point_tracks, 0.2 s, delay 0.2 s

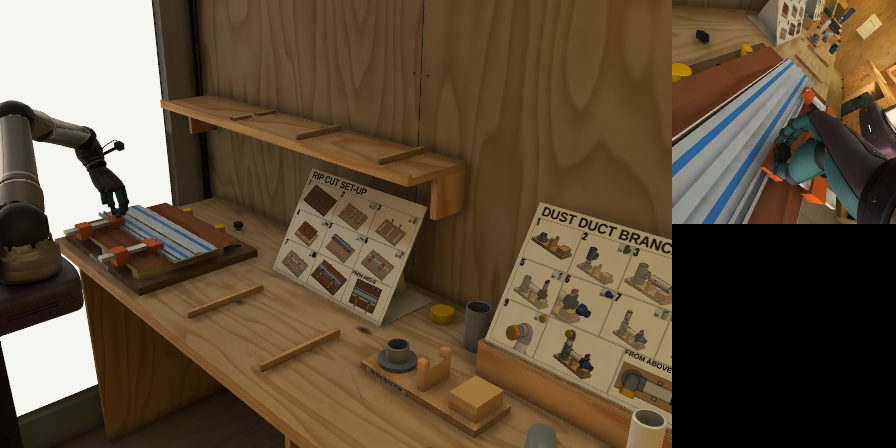R -659 -41 2024, 2 93 37, 75 23 -62, 25, tips 15 25 125, 24 65 125, 7 67 125, -10 41 62, -22 40 56. Base. Camera 811, -1 -93 -37
0: (110.9, 171.4, 1.979)
1: (112.4, 207.9, 2.038)
2: (120.6, 211.2, 2.009)
3: (0.015, 0.025, 0.125)
4: (0.024, 0.065, 0.125)
5: (0.007, 0.067, 0.125)
6: (-0.010, 0.041, 0.062)
7: (-0.022, 0.040, 0.056)
base: (0.000, 0.000, 0.000)

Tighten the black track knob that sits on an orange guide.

0: (110.9, 171.4, 1.979)
1: (112.4, 207.9, 2.037)
2: (119.8, 211.3, 2.009)
3: (0.016, 0.025, 0.125)
6: (-0.010, 0.041, 0.061)
7: (-0.021, 0.040, 0.056)
